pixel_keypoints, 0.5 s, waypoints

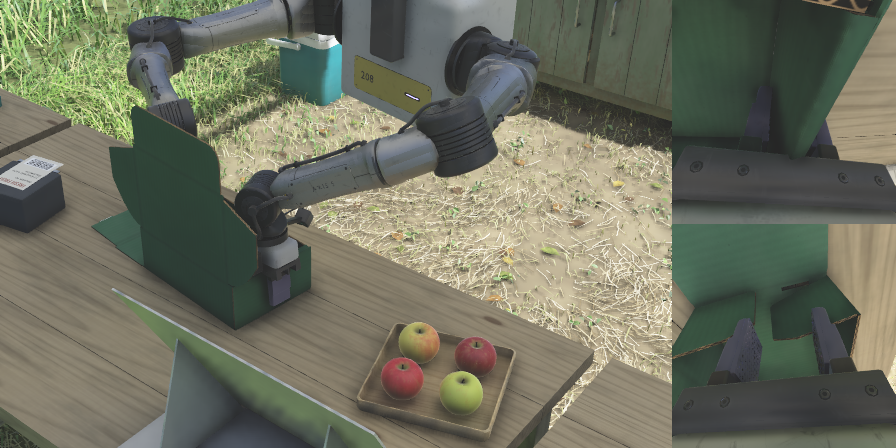R -262 -33 1835, 8 79 61, 71 -47 52, 49. L -105 112 1706, 6 88 47, 70 30 -65, 24. Base. Camera 1846, 1 -84 -54

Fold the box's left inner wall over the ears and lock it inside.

R343393503337490502369461504 L433506499443603505432593498 B500500500
